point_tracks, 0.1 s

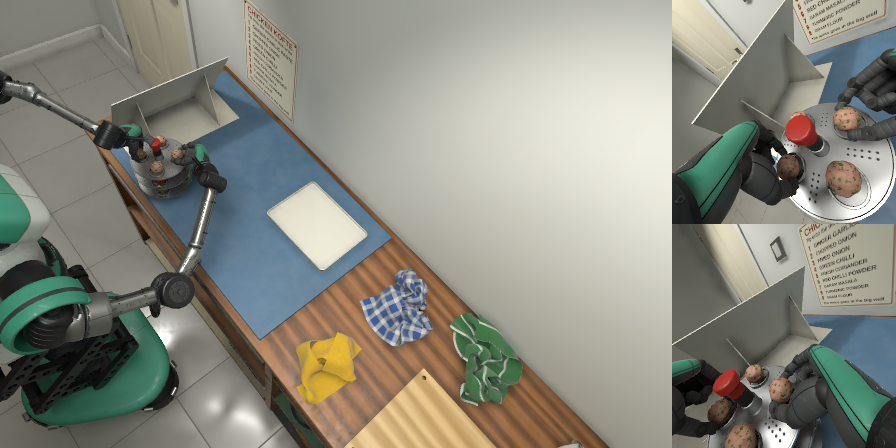R -509 -225 1459, -89 -5 44, 30 -80 52, 21, tips 15 21 124, 15 70 125, 6 43 70, -10 40 62, -21 39 56. L -626 -228 1437, -13 51 85, 0 86 -51, 21, tips 15 -21 124, 15 -70 126, 7 -43 70, -10 -41 62, -21 -40 56. Base. Camera 1354, 13 -51 -85
0: (205.9, 152.4, 1.406)
1: (174.3, 157.8, 1.449)
2: (180.3, 148.8, 1.470)
3: (0.015, 0.021, 0.124)
4: (0.015, 0.070, 0.125)
5: (0.006, 0.043, 0.070)
6: (-0.010, 0.040, 0.062)
7: (-0.021, 0.039, 0.056)
10: (128.5, 125.1, 1.335)
11: (136.7, 156.3, 1.427)
12: (139.7, 146.3, 1.448)
13: (0.015, -0.021, 0.124)
14: (0.015, -0.070, 0.126)
15: (0.007, -0.043, 0.070)
16: (-0.010, -0.041, 0.062)
17: (-0.021, -0.040, 0.056)
base: (0.000, 0.000, 0.000)

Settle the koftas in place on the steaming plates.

0: (205.8, 152.4, 1.406)
1: (174.1, 158.0, 1.448)
2: (180.5, 148.5, 1.470)
3: (0.015, 0.020, 0.124)
4: (0.015, 0.071, 0.125)
10: (128.5, 125.1, 1.335)
11: (136.7, 156.5, 1.427)
12: (139.7, 146.1, 1.448)
13: (0.015, -0.020, 0.124)
14: (0.015, -0.071, 0.126)
15: (0.007, -0.043, 0.069)
16: (-0.010, -0.041, 0.061)
